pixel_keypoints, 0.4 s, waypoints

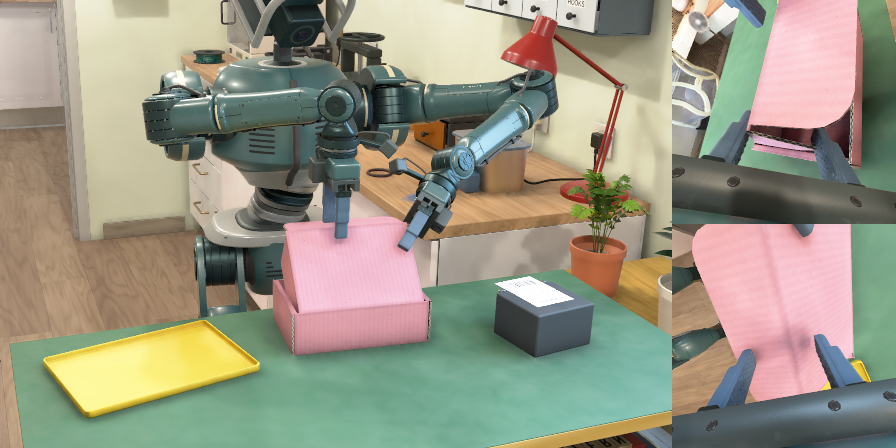R -2 -2 1606, -4 94 35, 27 35 -90, 66. L 110 47 1641, -49 75 -46, -20 42 89, 63. Base. Camera 697, 2 -95 -32

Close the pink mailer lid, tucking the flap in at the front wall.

R501419502493512496507534498 L594462499557551498569526501
